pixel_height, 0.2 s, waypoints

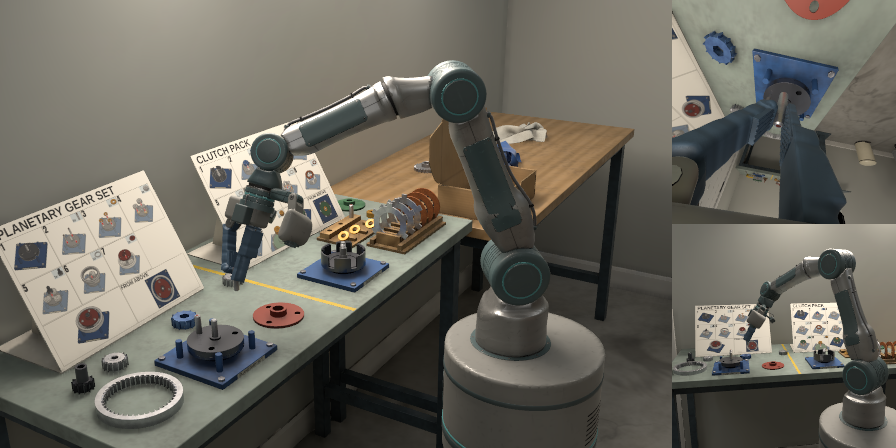R -209 692 1506, -30 88 -36, 78 1 -63, 10. Base. Camera 838, -1 36 93, 100 2 0

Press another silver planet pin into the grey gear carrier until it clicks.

R223284149499482501490 B500500500
